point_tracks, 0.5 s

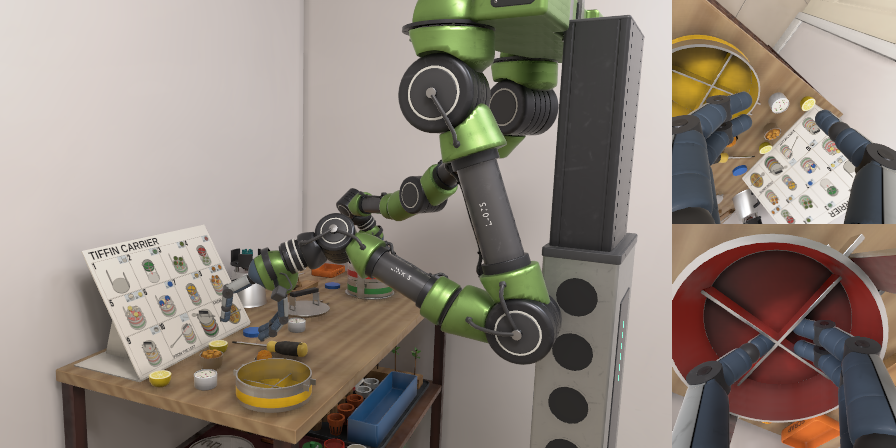R 108 154 1923, -3 99 15, -94 2 -35, 17, tips 0 -18 145, 12 16 146, -12 17 146. L -167 182 1084, -49 83 26, -86 -42 -29, 59, tips 0 39 145, 12 -38 147, -12 -38 146. Base. Camera 1342, 2 -99 -15
0: (369.4, 233.8, 1.906)
1: (373.0, 269.5, 1.930)
2: (362.6, 270.1, 1.917)
3: (0.000, -0.018, 0.145)
4: (0.012, 0.016, 0.146)
5: (-0.012, 0.017, 0.146)
10: (274.7, 269.1, 1.052)
11: (225.1, 313.7, 1.072)
12: (263.9, 329.4, 1.095)
13: (0.000, 0.039, 0.145)
14: (0.012, -0.038, 0.147)
15: (-0.012, -0.038, 0.146)
base: (0.000, 0.000, 0.000)

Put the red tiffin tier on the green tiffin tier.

0: (369.3, 234.3, 1.905)
1: (375.2, 270.0, 1.932)
2: (360.2, 270.8, 1.914)
3: (0.000, -0.027, 0.145)
4: (0.012, 0.025, 0.147)
5: (-0.012, 0.024, 0.146)
10: (274.7, 269.1, 1.052)
11: (225.0, 313.7, 1.072)
12: (263.9, 329.5, 1.095)
